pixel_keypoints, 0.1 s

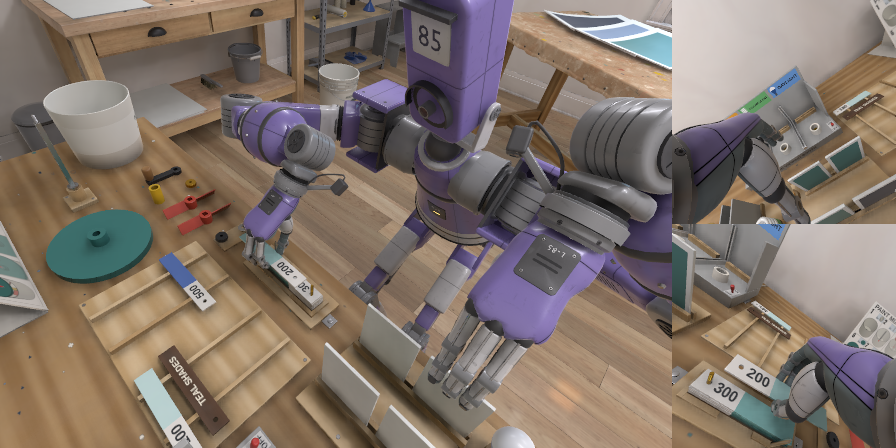R -126 61 703, -9 72 69, -70 45 -55, 25, tips 15 27 124, 24 67 125, 7 67 125, -10 42 56. L 141 116 370, -7 70 71, 69 -48 54, 96, tips 15 12 123, 21 -106 124, 4 -106 125, -13 -107 122. Base. Camera 632, 7 -71 -71

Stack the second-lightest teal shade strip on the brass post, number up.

R449483501455545496443557507t501517495i499492498m500492498r500500500 L685558500 B500500500
